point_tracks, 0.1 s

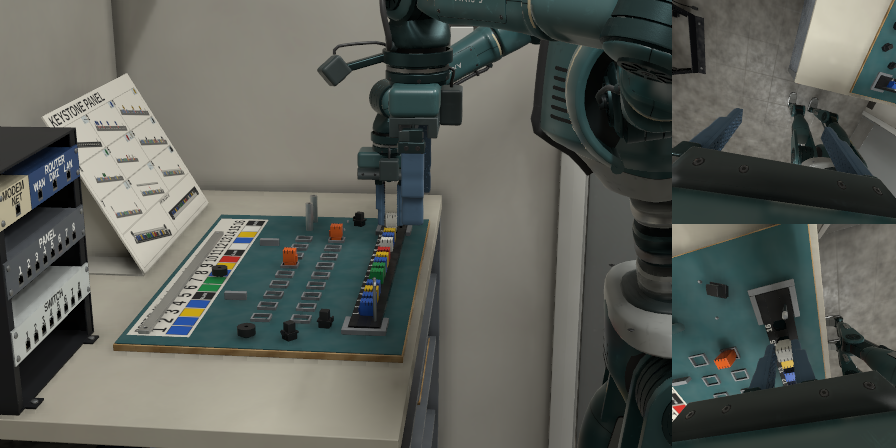R 95 -11 1896, 1 95 30, 99 3 -14, 21. L 83 -29 1126, 2 96 30, 14 -29 95, 110. Base. Camera 1487, -2 -96 -30
0: (390.2, 149.3, 1.860)
1: (378.1, 216.4, 1.899)
2: (402.0, 217.0, 1.893)
10: (416.4, 79.1, 1.090)
11: (420.0, 178.8, 1.187)
12: (411.2, 213.1, 1.064)
base: (0.000, 0.000, 0.000)

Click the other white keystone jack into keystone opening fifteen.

0: (389.6, 151.8, 1.862)
1: (383.6, 219.0, 1.899)
2: (395.3, 219.3, 1.897)
10: (416.1, 79.1, 1.090)
11: (419.7, 178.8, 1.187)
12: (410.9, 213.2, 1.064)
